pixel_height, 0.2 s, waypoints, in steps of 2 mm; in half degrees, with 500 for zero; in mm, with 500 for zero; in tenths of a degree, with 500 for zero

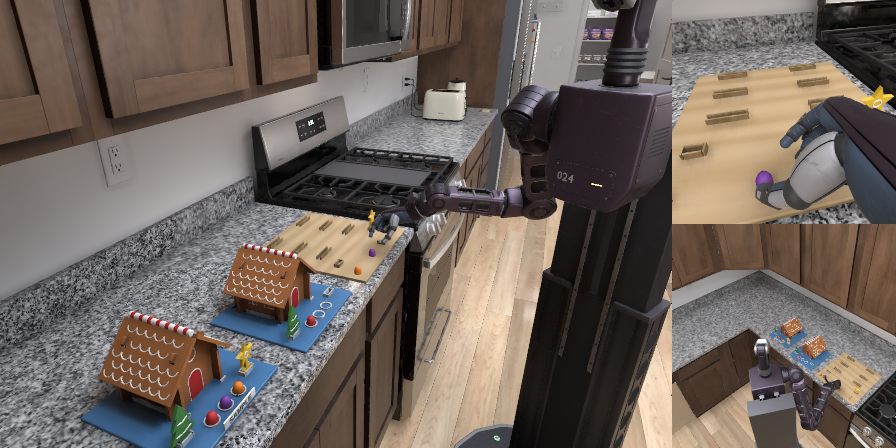R 111 568 1173, -55 74 -39, -58 0 81, 26, tips 13 12 105, 12 66 105, 6 37 62, -8 34 55, -18 33 50. Base. Camera 1544, -1 41 91, 100 1 0

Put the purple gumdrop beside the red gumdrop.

R376237488500499499499t500500500i500501500m500500500r500500500l500500500 B500501500
